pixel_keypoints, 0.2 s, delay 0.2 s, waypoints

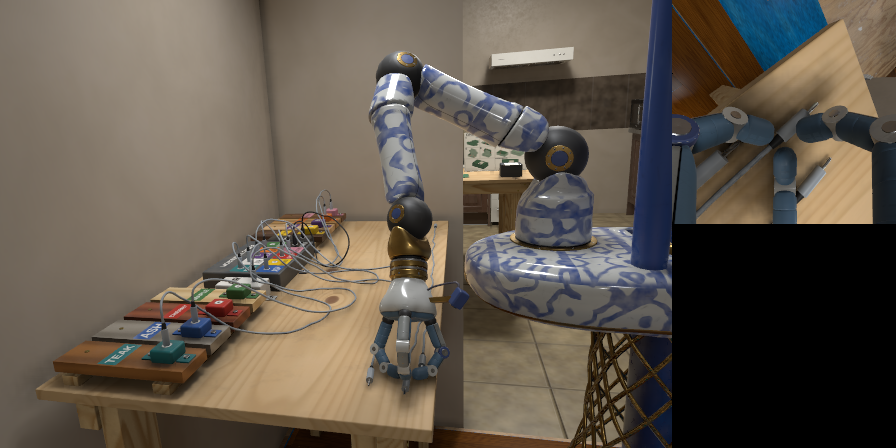R 105 230 695, -7 95 -32, -96 -15 -24, 18, tips 0 -17 131, 16 9 133, -14 9 131. Base. Camera 395, -6 -97 -23

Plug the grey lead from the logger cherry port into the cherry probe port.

R571612500577733499559731502t500504502i495498500m502498502 B500500500
